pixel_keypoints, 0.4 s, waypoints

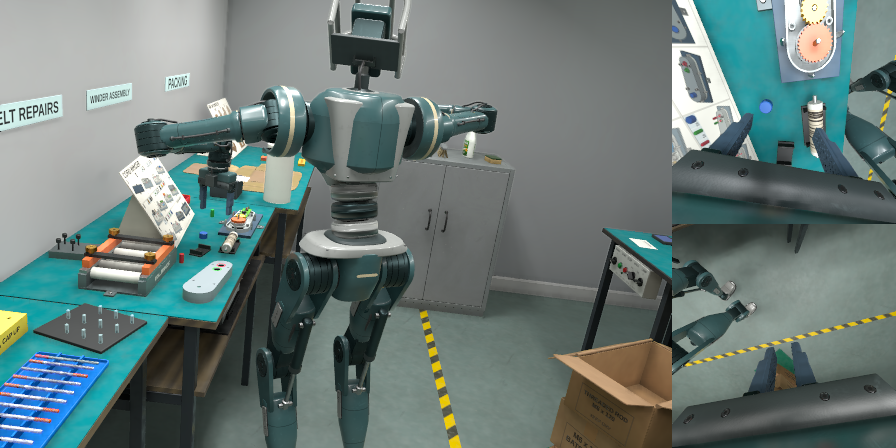R 167 -195 2018, -12 95 30, 7 -29 95, 22. L -378 -50 1810, -12 95 30, 92 22 -32, 83. Base. Camera 644, 12 -95 -30

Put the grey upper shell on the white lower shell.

R551365500546418500546414500 L378426492390488492362477493 B500500500
